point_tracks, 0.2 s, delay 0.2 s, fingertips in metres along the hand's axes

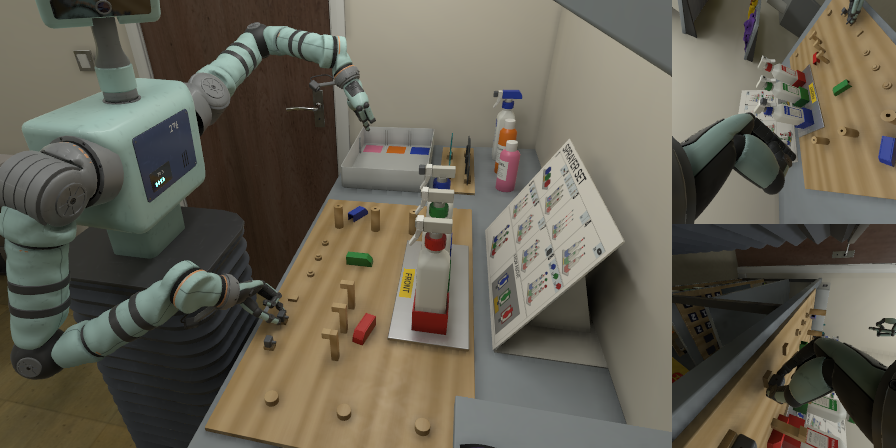R -116 183 895, 72 66 20, 25 -52 82, 7, tips 13 25 105, 13 53 106, 6 36 62. L 79 -245 1116, 37 72 58, -36 -47 81, 0, tips 18 -37 67, 14 -40 105, 5 -37 62. Base. Camera 647, -5 -85 -52
0: (232.0, 275.7, 0.871)
1: (275.1, 318.2, 0.884)
2: (279.8, 309.1, 0.906)
3 thumb: (0.013, 0.025, 0.105)
4 index: (0.013, 0.053, 0.106)
5 middle: (0.006, 0.036, 0.062)
10: (349.8, 82.7, 1.045)
11: (364.9, 124.7, 1.124)
12: (368.1, 127.0, 1.108)
13 thumb: (0.018, -0.037, 0.067)
14 index: (0.014, -0.040, 0.105)
15 middle: (0.005, -0.037, 0.062)
base: (0.000, 0.000, 0.000)

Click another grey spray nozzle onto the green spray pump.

0: (231.9, 274.7, 0.869)
1: (275.7, 316.1, 0.885)
2: (279.2, 309.4, 0.901)
3 thumb: (0.014, 0.045, 0.098)
4 index: (0.016, 0.035, 0.099)
5 middle: (0.006, 0.036, 0.058)
10: (349.8, 82.7, 1.045)
11: (364.9, 124.7, 1.124)
12: (368.2, 127.0, 1.107)
